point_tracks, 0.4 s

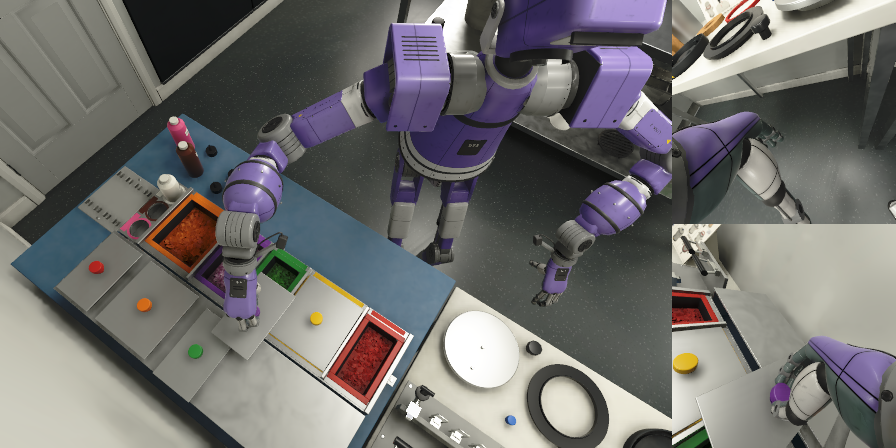R -184 193 884, -3 45 89, -7 89 -45, 21, tips 15 28 124, 24 64 125, 6 65 125, -10 44 56. L 606 178 1213, -4 21 98, 0 -98 21, 96, tips 15 12 123, 21 -106 124, 4 -106 125, -13 -107 122. Base. Camera 1894, 3 -45 -89
0: (242.7, 293.9, 0.777)
1: (253.7, 300.7, 0.893)
2: (250.7, 319.1, 0.875)
3: (0.015, 0.028, 0.124)
4: (0.024, 0.064, 0.125)
5: (0.006, 0.065, 0.125)
6: (-0.010, 0.044, 0.056)
10: (556.5, 278.2, 1.096)
11: (531.6, 262.3, 1.226)
12: (535.7, 300.7, 1.201)
13: (0.015, 0.012, 0.123)
14: (0.021, -0.106, 0.124)
15: (0.004, -0.106, 0.125)
16: (-0.013, -0.107, 0.122)
base: (0.000, 0.000, 0.000)

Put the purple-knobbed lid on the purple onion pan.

0: (223.3, 252.5, 0.811)
1: (235.4, 267.0, 0.924)
2: (233.3, 277.9, 0.913)
3: (0.016, 0.045, 0.119)
4: (0.023, 0.057, 0.123)
5: (0.006, 0.056, 0.121)
6: (-0.010, 0.043, 0.056)
10: (556.5, 278.2, 1.096)
11: (531.7, 262.3, 1.226)
12: (535.7, 300.7, 1.201)
